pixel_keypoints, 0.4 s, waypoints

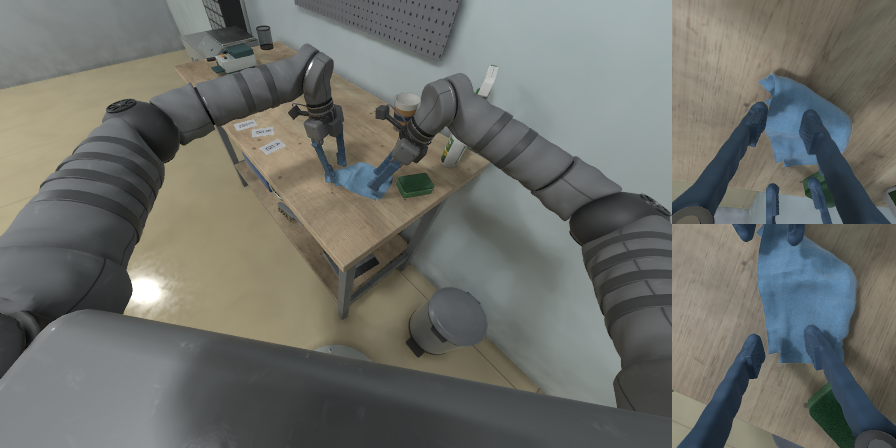R 118 -130 643, -37 41 84, 37 -76 54, 44. L -1 -172 676, 20 59 78, 64 -68 35, 36. Camera 1416, 0 -58 -82

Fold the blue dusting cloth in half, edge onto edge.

R561399533535446539540431522 L474380488497409494488427521
